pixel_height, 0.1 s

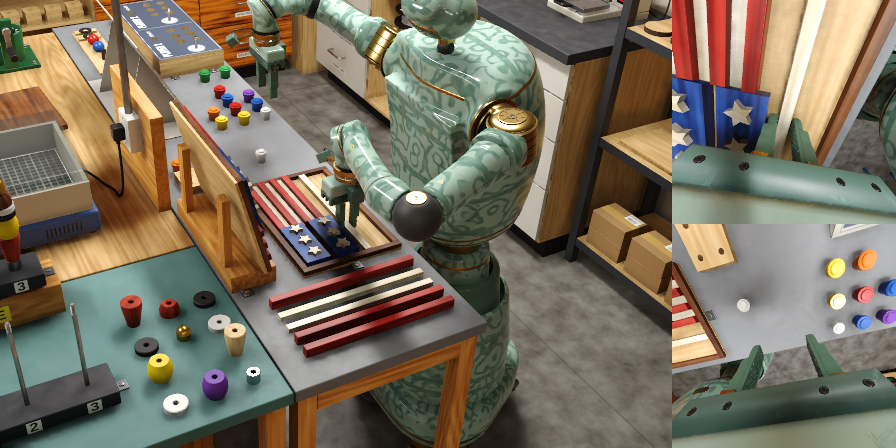R -142 941 1936, 0 100 0, -47 0 89, 60. L 59 1081 1553, 0 100 0, 88 0 47, 20. Base. Camera 1101, 2 57 82, 100 -3 0

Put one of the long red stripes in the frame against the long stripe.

R266087159 L346218031500500500500 B500500500
